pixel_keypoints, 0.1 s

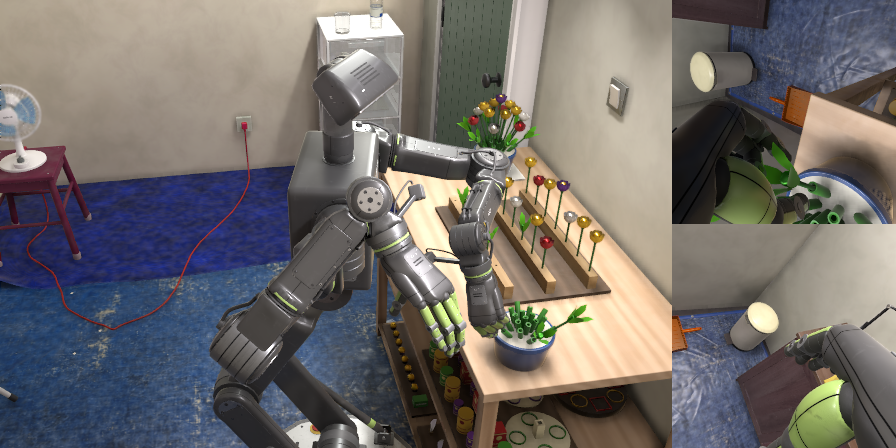R 139 157 1090, 1 85 53, 76 34 -55, 96, tips 15 -12 123, 21 106 124, 4 106 125, -13 107 122, -28 104 102. L 345 217 1531, 55 48 69, 18 -87 46, 18, tips 16 -23 124, 16 -68 125, 7 -45 66, -10 -42 59, -22 -41 53. Base. Camera 1149, -2 -85 -53

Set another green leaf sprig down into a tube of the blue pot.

R593555500558626500620673500t500500500 L633613498656630500655662496t499506500i499490500m500500505r500500504l501501502 B500500500
